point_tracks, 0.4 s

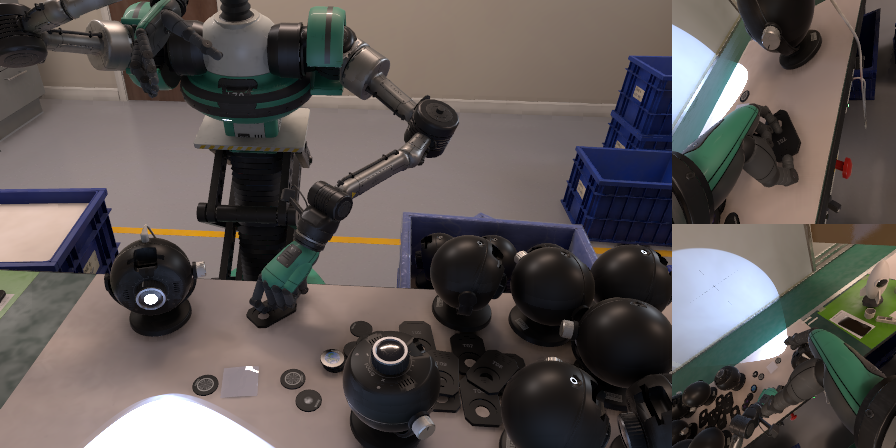R -242 -252 828, 63 77 -14, -73 51 -46, 96, tips 15 -12 123, 21 106 124, 4 106 125, -13 107 122, -28 104 102. L -100 153 960, 0 84 55, 76 -36 54, 23, tips 17 -20 107, 17 -73 107, 6 -44 63, -10 -43 57, -22 -42 51. Camera 652, 1 -84 -54
0: (140.9, 12.5, 0.845)
1: (214.1, 52.9, 0.855)
2: (151.6, 79.6, 0.801)
3: (0.015, -0.012, 0.123)
4: (0.021, 0.106, 0.124)
5: (0.004, 0.106, 0.125)
6: (-0.013, 0.107, 0.122)
7: (-0.028, 0.104, 0.102)
10: (277.2, 253.5, 0.895)
11: (290.6, 300.3, 0.972)
12: (271.6, 310.5, 0.949)
13: (0.017, -0.020, 0.107)
14: (0.017, -0.073, 0.107)
15: (0.006, -0.044, 0.063)
16: (-0.010, -0.043, 0.057)
17: (-0.022, -0.042, 0.051)

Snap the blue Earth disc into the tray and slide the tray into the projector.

0: (140.8, 12.6, 0.844)
1: (214.0, 53.0, 0.855)
2: (151.5, 79.7, 0.801)
10: (277.3, 253.5, 0.893)
11: (287.8, 305.1, 0.960)
12: (272.5, 305.5, 0.959)
13: (0.017, -0.027, 0.105)
14: (0.018, -0.067, 0.106)
15: (0.006, -0.045, 0.062)
16: (-0.010, -0.043, 0.056)
17: (-0.022, -0.042, 0.052)
